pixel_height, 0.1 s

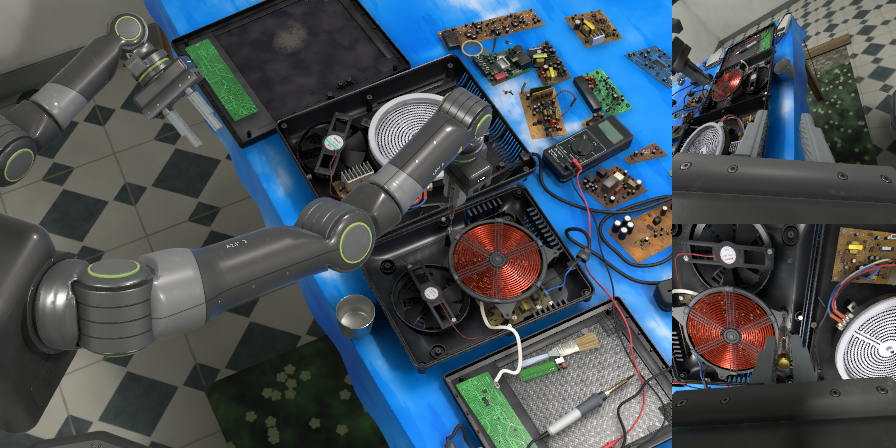R 171 1535 1079, 0 100 0, -57 0 82, 14. L -246 1475 1167, 62 46 -64, -76 54 -36, 35. Camera 1699, -1 83 55, 100 2 0

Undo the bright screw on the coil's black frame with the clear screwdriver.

R454195157500499500486 L204132223
